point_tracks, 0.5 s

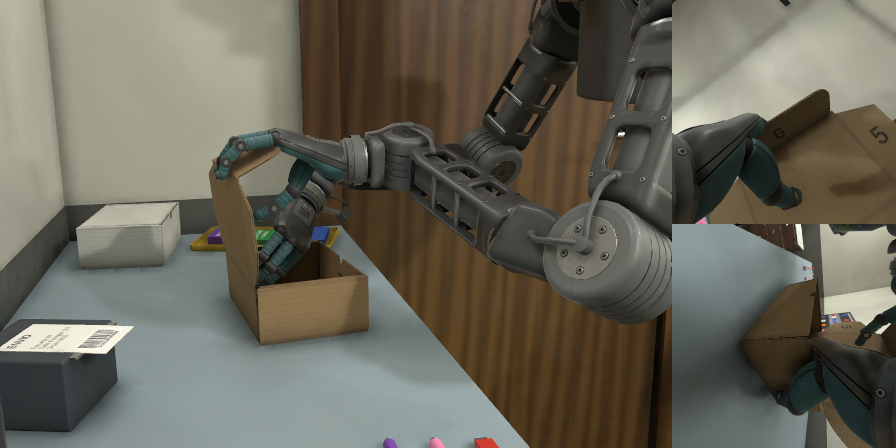R -117 84 1144, -66 75 3, 20 21 -96, 4, tips 15 40 122, 20 58 124, 4 60 123, -13 62 121. L -122 -43 979, -76 65 2, 63 73 26, 61, tips 15 -9 124, 21 -88 125, 4 -84 125, -12 -85 122. Base. Camera 349, -2 -98 -21
0: (310.7, 218.9, 1.141)
1: (258.5, 275.0, 1.156)
2: (260.2, 279.5, 1.132)
3: (0.015, 0.040, 0.122)
4: (0.020, 0.058, 0.124)
5: (0.004, 0.060, 0.123)
6: (-0.013, 0.062, 0.121)
10: (311.6, 131.1, 0.976)
11: (262.5, 212.8, 0.989)
12: (221.7, 166.9, 0.968)
13: (0.015, -0.009, 0.124)
14: (0.021, -0.088, 0.125)
15: (0.004, -0.084, 0.125)
16: (-0.012, -0.085, 0.122)
base: (0.000, 0.000, 0.000)

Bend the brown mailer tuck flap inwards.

0: (311.4, 224.4, 1.143)
1: (259.3, 278.8, 1.168)
2: (262.4, 287.5, 1.125)
3: (0.015, 0.023, 0.123)
4: (0.020, 0.072, 0.125)
5: (0.004, 0.074, 0.123)
6: (-0.013, 0.074, 0.121)
10: (297.9, 116.8, 0.965)
11: (255.9, 202.9, 0.982)
12: (212.0, 162.3, 0.962)
14: (0.021, -0.082, 0.125)
16: (-0.012, -0.084, 0.122)
